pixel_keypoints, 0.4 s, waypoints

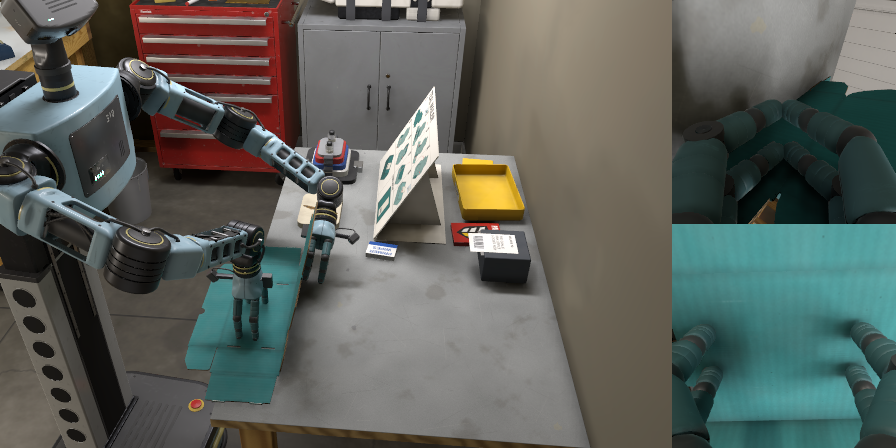R -190 209 1461, 1 82 58, 10 -58 81, 97, tips 18 -57 131, 19 56 132, -19 58 132, -19 -58 131. L -52 121 1514, -17 90 -40, 7 -40 -92, 0, tips 19 5 131, 19 -8 130, -19 -7 130, -19 6 130. Base. Camera 1826, -1 -82 -58

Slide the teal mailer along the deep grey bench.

R412578503412662507421616499t499506501i500492502m500500499r500500500 L488496519482556505481569533t500537504i500466504m500466504r500534504 B500500500
